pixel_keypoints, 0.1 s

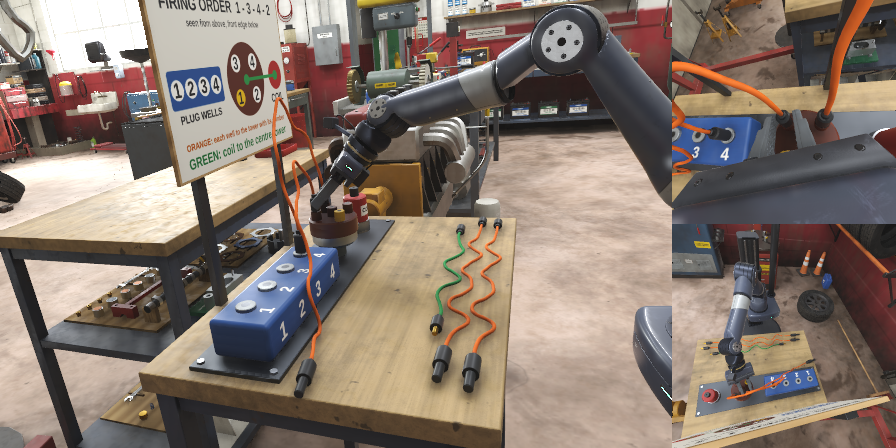R -36 -50 1040, -63 71 32, 10 -33 94, 26. Camera 1221, -10 -94 -32

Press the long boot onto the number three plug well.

R524387492485458492488448492
